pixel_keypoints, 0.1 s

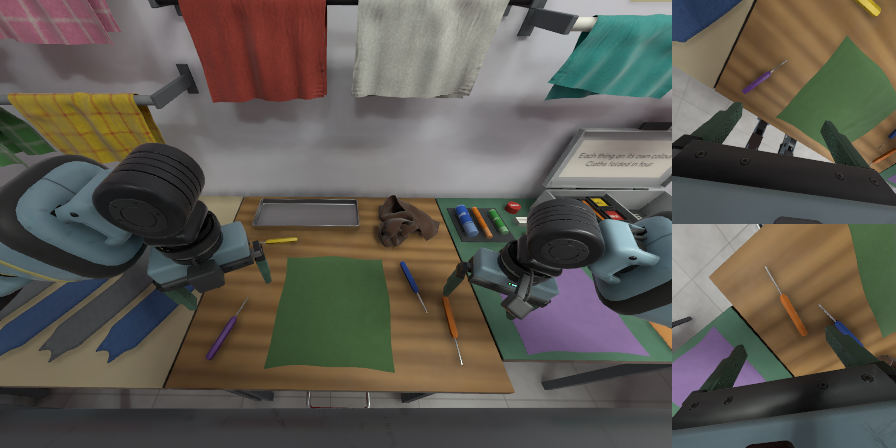R 286 153 453, -5 68 74, -92 -31 22, 110. L -176 106 379, 0 67 74, 92 -29 26, 110. Base. Head 0 48. Camera 1309, 0 -67 -74

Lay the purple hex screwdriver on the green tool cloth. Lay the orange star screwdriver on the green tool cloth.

R671566504671625515603601494 L362529499 B500500500
